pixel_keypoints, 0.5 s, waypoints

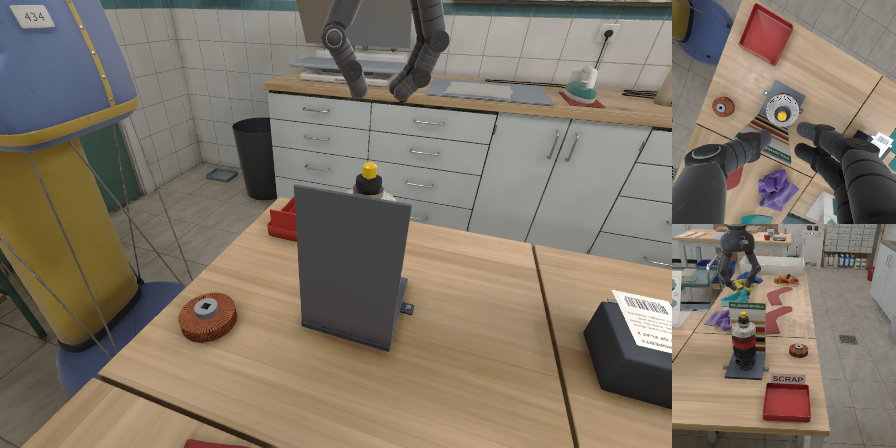R 56 -178 433, -2 84 54, 100 -3 8, 30, tips 0 -27 177, 15 25 178, -15 25 178. Camera 460, 1 -84 -54

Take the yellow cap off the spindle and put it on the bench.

R530262646511401628548397624t500502500i500499501m500499501
